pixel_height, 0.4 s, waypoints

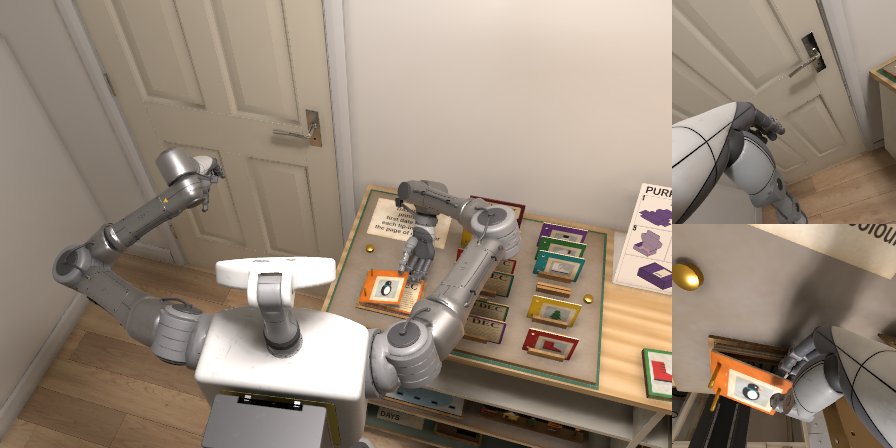R 100 1447 980, -53 15 -84, 33 94 -4, 16, tips 16 34 134, 25 67 135, 6 66 135, -12 67 131. L -413 1233 1128, 0 100 0, -15 0 -99, 104, tips 9 10 133, 25 -112 135, 7 -113 135, -11 -113 131. Base. Camera 1523, -5 78 63, 100 6 0

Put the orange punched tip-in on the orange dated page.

R404272079500500500502t499500500i500500500m500504501r500500500 L212189290500500500500 B500500500
